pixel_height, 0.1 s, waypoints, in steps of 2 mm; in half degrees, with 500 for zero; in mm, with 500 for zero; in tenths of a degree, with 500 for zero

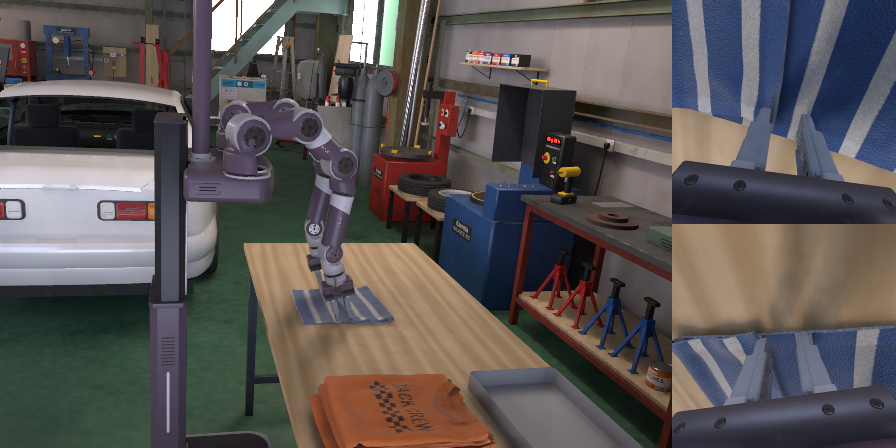R 80 805 1824, 24 96 12, -94 26 -20, 29. L 26 804 2061, 26 96 1, -94 26 -22, 29. Base. Camera 1654, 2 27 96, 100 -7 0

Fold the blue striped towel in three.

R340311429500500500500 L324283429500500500500 B500499500
